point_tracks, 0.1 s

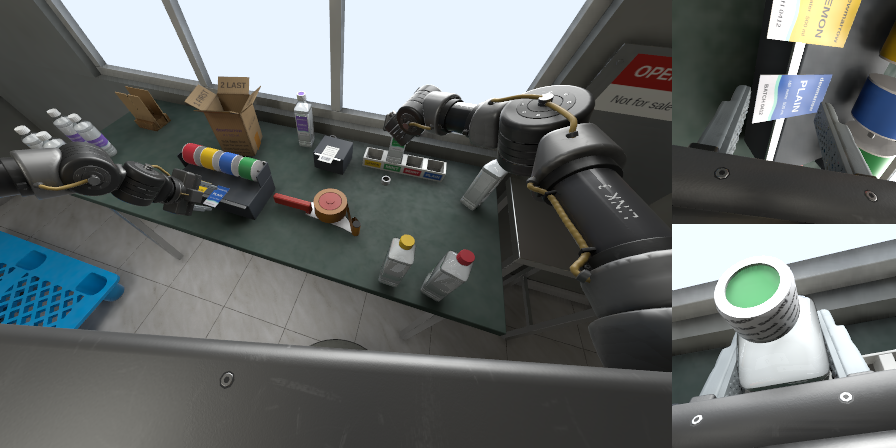R 226 -335 773, 25 -41 88, 96 25 -16, 53. L -382 -79 693, 18 3 98, 27 -96 -2, 56. Base. Camera 1425, 0 -56 -83
0: (402.4, 124.7, 0.668)
1: (391.4, 121.6, 0.779)
2: (413.2, 125.5, 0.767)
10: (173.7, 190.2, 0.575)
11: (211.5, 184.7, 0.692)
12: (205.0, 208.9, 0.694)
base: (0.000, 0.000, 0.000)

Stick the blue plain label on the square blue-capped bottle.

0: (402.6, 124.4, 0.666)
1: (393.0, 121.6, 0.777)
2: (411.9, 124.9, 0.766)
10: (173.3, 190.3, 0.575)
11: (211.3, 184.8, 0.692)
12: (204.7, 209.0, 0.693)
